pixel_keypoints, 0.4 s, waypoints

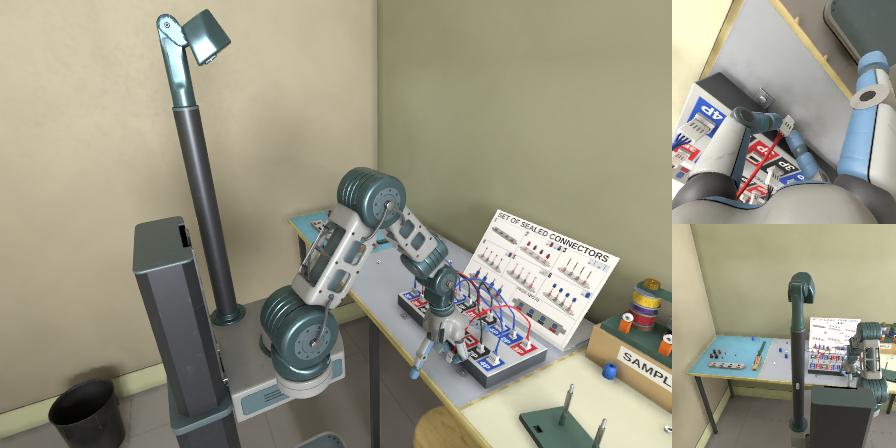R 300 335 949, 28 83 48, -40 -35 85, 14, tips 0 -17 157, 116 0 145, 0 16 157, -116 0 145. Base. Camera 731, -5 -91 -40

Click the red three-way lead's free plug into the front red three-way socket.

R607640496616692503610685490t500505497i493500505m500491496r507500505 B500500500
